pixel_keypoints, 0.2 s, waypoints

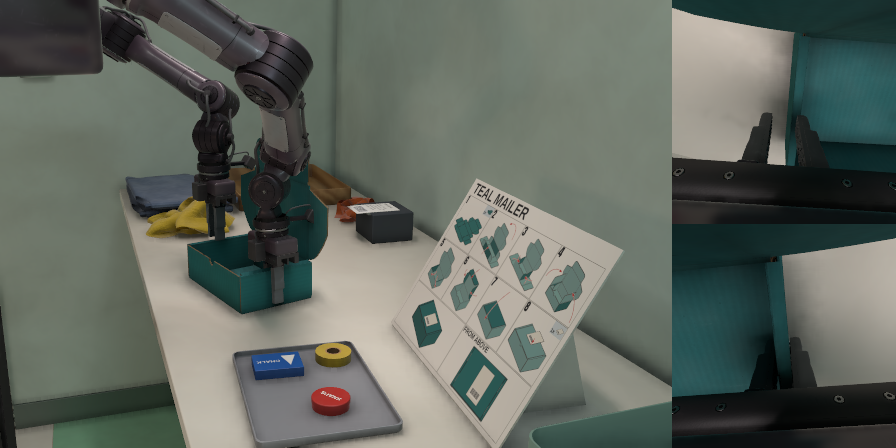R -117 136 1392, 2 97 23, 57 17 -80, 12. L -257 18 1564, -1 96 27, 55 23 -80, 23. Base. Camera 535, 1 -96 -27

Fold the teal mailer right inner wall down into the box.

R431518492435602500441608503 L378435501385520500375512503 B500500500
